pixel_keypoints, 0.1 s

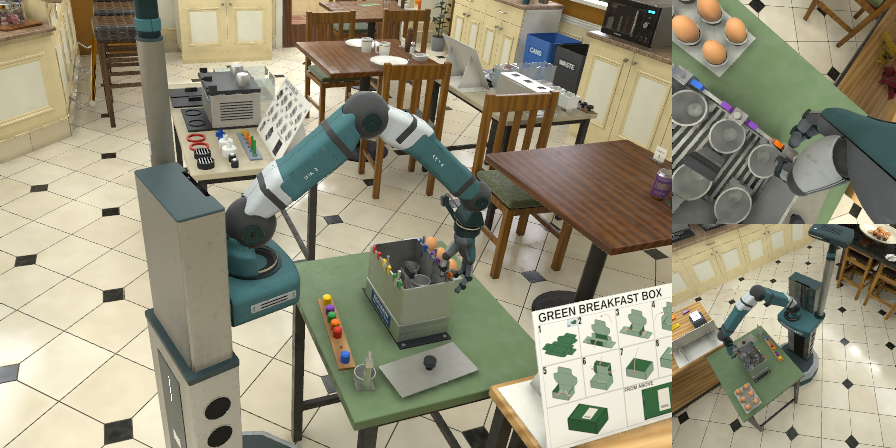R 268 129 1503, -67 70 23, 70 50 50, 26, tips 19 56 115, 23 76 96, 4 120 123. Base. Camera 1033, 5 -86 -51

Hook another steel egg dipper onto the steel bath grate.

R636524501599568503606577498t501505496i500499501m500500500 B500500500
